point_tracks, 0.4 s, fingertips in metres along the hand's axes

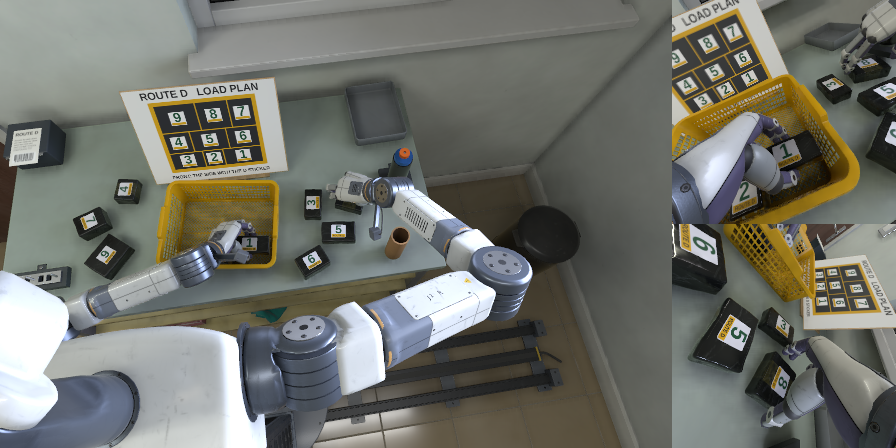R 43 -73 1110, 8 5 100, -97 -24 9, 95, tips 15 -8 124, 24 102 125, 6 101 125, -10 40 66, -22 39 59. L -229 55 1053, 32 33 89, 2 93 -36, 43, tips 15 -17 124, 24 -76 125, 6 -76 125, -10 -42 56, -22 -42 51. Base. Camera 1052, 1 -36 -93
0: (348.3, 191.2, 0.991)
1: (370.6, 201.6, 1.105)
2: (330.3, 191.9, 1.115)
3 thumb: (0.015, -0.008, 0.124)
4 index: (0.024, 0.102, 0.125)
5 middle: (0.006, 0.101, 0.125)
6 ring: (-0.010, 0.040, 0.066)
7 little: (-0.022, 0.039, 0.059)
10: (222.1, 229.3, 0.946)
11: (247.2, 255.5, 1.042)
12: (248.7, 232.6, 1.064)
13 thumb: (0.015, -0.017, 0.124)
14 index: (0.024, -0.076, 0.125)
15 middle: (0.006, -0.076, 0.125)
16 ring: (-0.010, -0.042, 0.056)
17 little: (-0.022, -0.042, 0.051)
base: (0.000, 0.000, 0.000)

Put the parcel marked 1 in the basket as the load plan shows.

0: (347.9, 193.5, 1.003)
1: (370.1, 203.4, 1.117)
2: (330.2, 193.9, 1.127)
4 index: (0.024, 0.101, 0.125)
7 little: (-0.021, 0.039, 0.059)
10: (223.4, 232.9, 0.970)
11: (248.0, 255.5, 1.068)
12: (249.1, 238.2, 1.085)
13 thumb: (0.017, -0.043, 0.117)
14 index: (0.023, -0.061, 0.122)
15 middle: (0.006, -0.062, 0.121)
17 little: (-0.021, -0.042, 0.051)
